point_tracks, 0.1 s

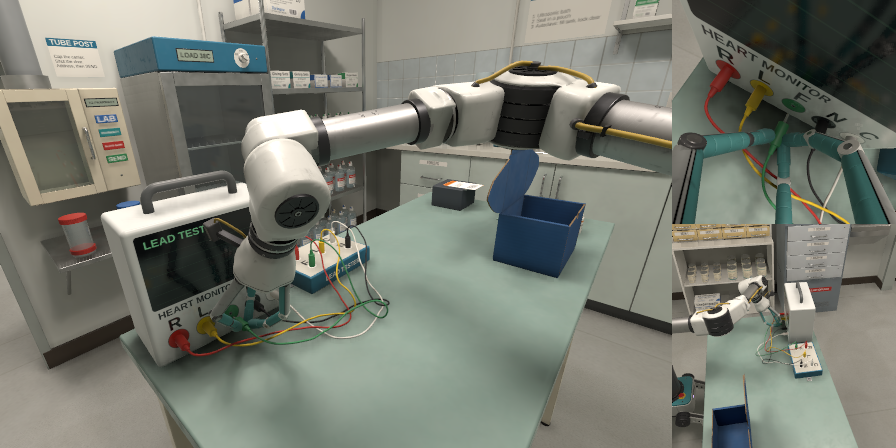R -144 160 551, -32 68 66, 73 -27 63, 4, tips 0 -18 198, 4 1 200, -4 2 200. Base. Camera 387, -4 -93 -36
0: (259.9, 278.2, 0.471)
1: (241.1, 323.1, 0.543)
2: (254.3, 316.4, 0.558)
3: (0.000, -0.018, 0.198)
4: (0.004, 0.001, 0.200)
5: (-0.004, 0.002, 0.200)
base: (0.000, 0.000, 0.000)

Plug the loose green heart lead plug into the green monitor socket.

0: (255.5, 275.3, 0.477)
1: (231.5, 322.9, 0.542)
2: (257.7, 310.2, 0.572)
3: (0.000, 0.001, 0.191)
4: (-0.026, -0.015, 0.183)
5: (0.026, -0.015, 0.183)
